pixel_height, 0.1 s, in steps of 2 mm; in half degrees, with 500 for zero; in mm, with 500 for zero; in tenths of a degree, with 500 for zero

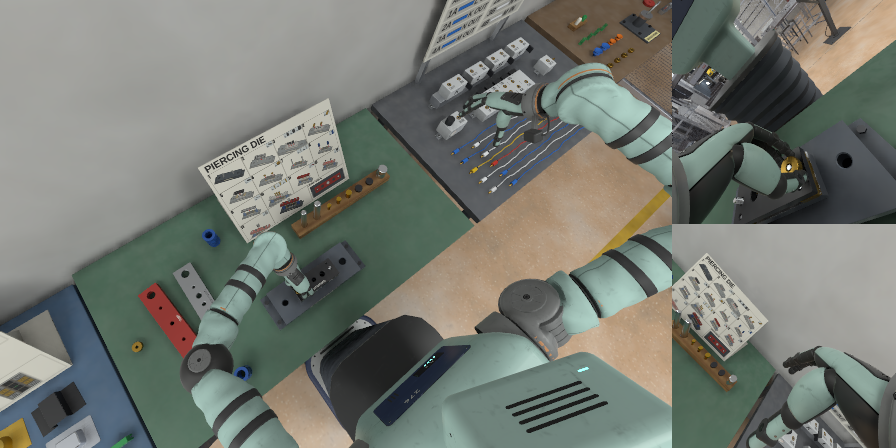R 363 540 445, 0 100 0, -61 0 79, 81, tips 13 -10 103, 20 89 104, 5 90 105. L -32 913 148, 0 100 0, -79 0 61, 20, tips 21 -23 104, 21 -56 106, 4 -55 105. Base. Camera 1844, 8 93 36, 100 -8 0

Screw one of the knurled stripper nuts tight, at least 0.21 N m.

R479126651t500500500i500500500m500500500 L298287465500500500503t499502500i499499500m500498500 B500500500
